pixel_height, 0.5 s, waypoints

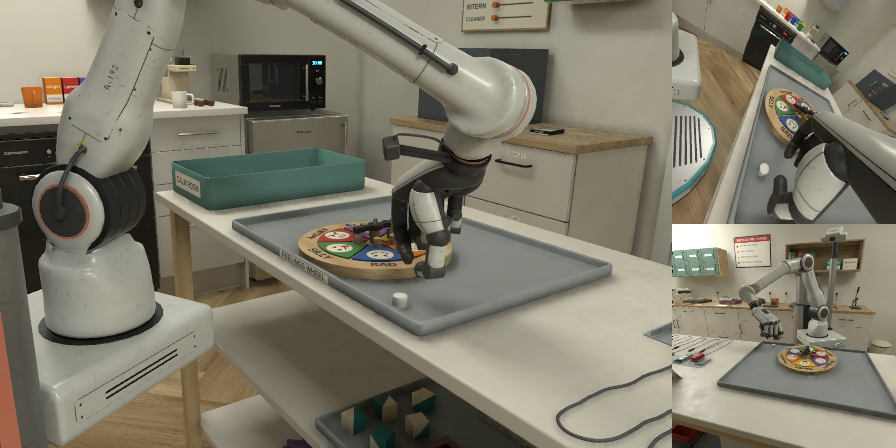R 120 308 828, -1 100 1, -26 -1 97, 19, tips 24 38 155, 24 94 156, 9 61 105, -14 57 93, -30 56 84. Base. Camera 366, 0 28 96, 100 -1 0

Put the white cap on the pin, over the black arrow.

R400298016498500500501t500500500i500500500m500500500r500500500l500500500 B500500500
